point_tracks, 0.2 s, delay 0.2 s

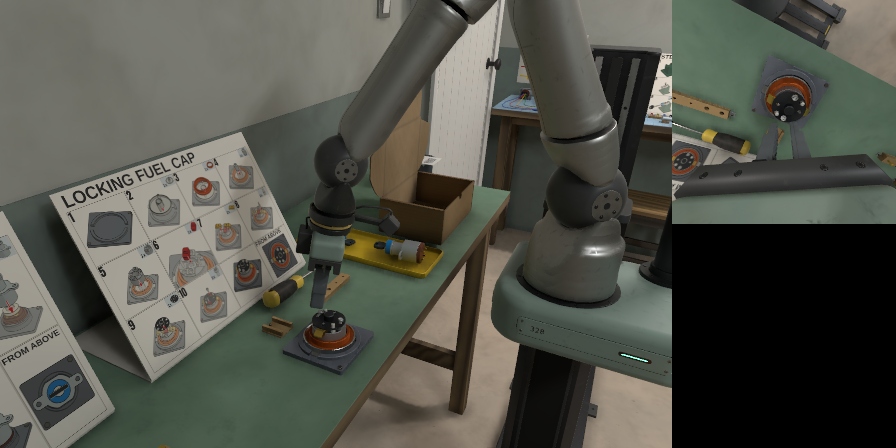R -29 114 835, -16 90 40, -2 40 -91, 17. Base. Camera 1327, 1 -91 -40
0: (328.7, 226.8, 0.787)
1: (317.6, 288.9, 0.852)
2: (316.4, 301.3, 0.818)
base: (0.000, 0.000, 0.000)

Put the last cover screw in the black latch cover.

0: (328.0, 233.9, 0.791)
1: (317.0, 295.1, 0.856)
2: (315.8, 307.6, 0.823)
